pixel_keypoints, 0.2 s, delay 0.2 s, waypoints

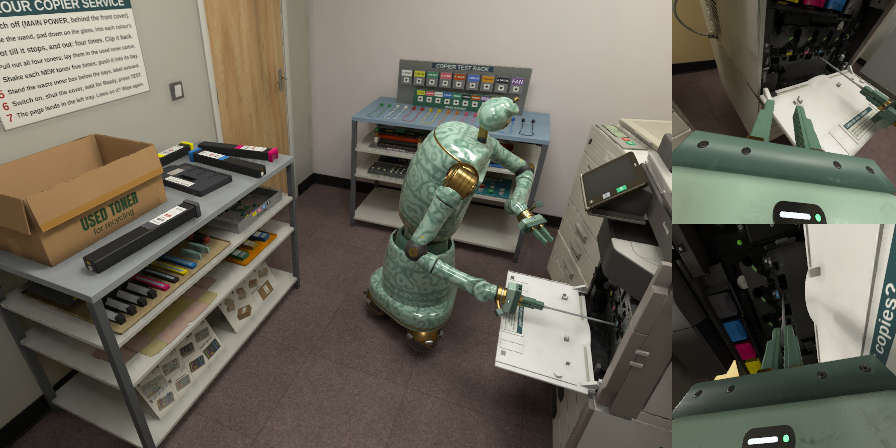R 747 298 1528, 91 22 -34, -2 86 51, 4. L 897 69 1771, 42 73 -55, -90 22 -39, 28. Base. Camera 1629, 0 -86 -50

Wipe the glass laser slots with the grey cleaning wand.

R656601508689614511688617508 L690492500 B500500500
